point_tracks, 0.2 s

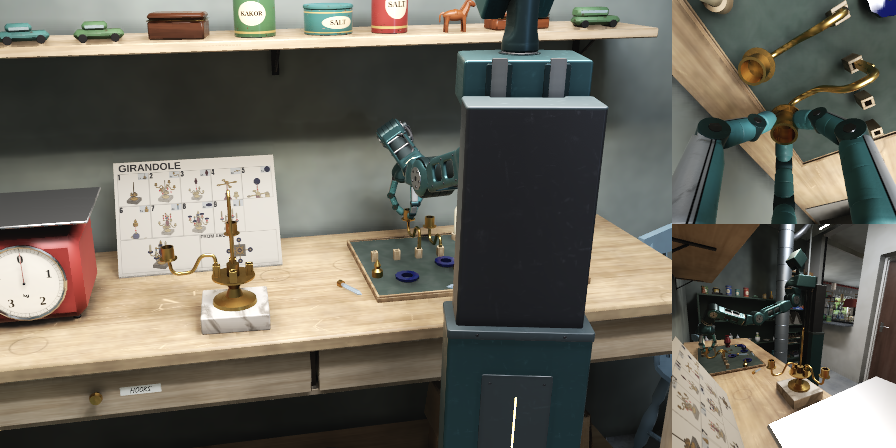R 200 -35 2018, 1 92 38, -76 25 -59, 20, tips 0 -18 151, 16 9 152, -16 9 151. Base. Camera 761, -1 -94 -34
0: (409.1, 168.6, 1.972)
1: (412.9, 208.4, 2.030)
2: (402.6, 212.0, 2.006)
3: (0.000, -0.018, 0.151)
4: (0.016, 0.009, 0.152)
5: (-0.016, 0.009, 0.151)
base: (0.000, 0.000, 0.000)

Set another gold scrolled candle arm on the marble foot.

0: (409.5, 166.7, 1.969)
1: (411.4, 207.0, 2.024)
2: (404.8, 209.3, 2.008)
3: (0.000, 0.006, 0.137)
4: (-0.014, -0.009, 0.128)
5: (0.013, -0.008, 0.130)
